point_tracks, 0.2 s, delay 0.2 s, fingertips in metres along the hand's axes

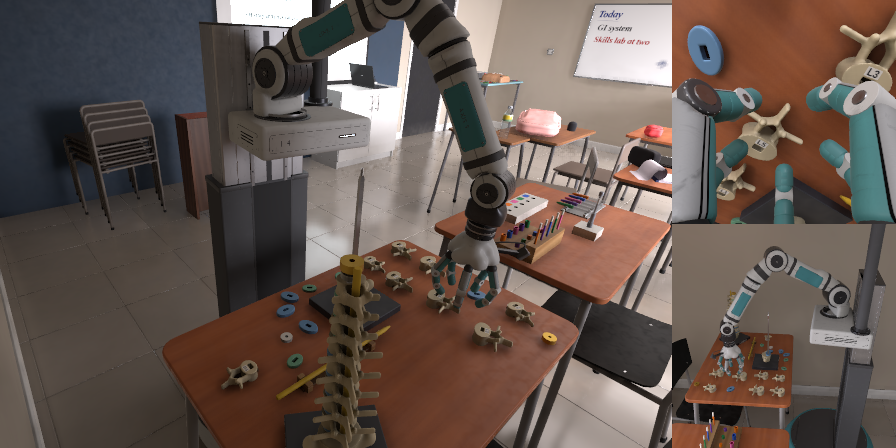R 279 151 881, -10 87 47, -87 16 -47, 69, tips 0 -43 147, 41 -13 147, 25 35 146, -25 35 146, -41 -13 147. Base. Camera 574, 5 -90 -44
0: (474.3, 245.0, 0.824)
1: (474.3, 286.0, 0.902)
2: (445.3, 295.6, 0.860)
3 thumb: (0.000, -0.043, 0.147)
4 index: (0.041, -0.013, 0.147)
5 middle: (0.025, 0.035, 0.146)
6 ring: (-0.025, 0.035, 0.146)
7 little: (-0.041, -0.013, 0.147)
base: (0.000, 0.000, 0.000)

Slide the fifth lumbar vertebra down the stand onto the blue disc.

0: (473.4, 246.5, 0.827)
1: (473.6, 287.3, 0.904)
2: (444.7, 297.1, 0.862)
4 index: (0.042, -0.014, 0.147)
7 little: (-0.041, -0.014, 0.147)
